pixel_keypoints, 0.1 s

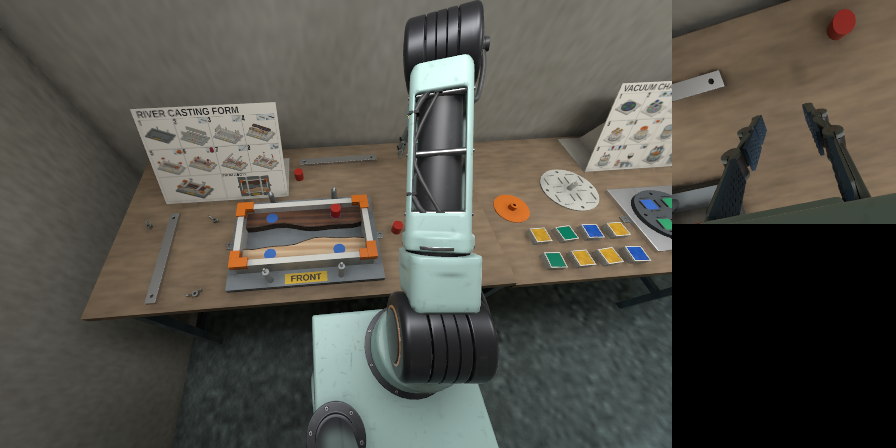R 256 -252 877, -1 42 91, 100 -7 5, 52. Base. Head -5 58. Camera 1552, 0 -53 -85

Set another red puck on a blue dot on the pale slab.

R583350500 B511468500
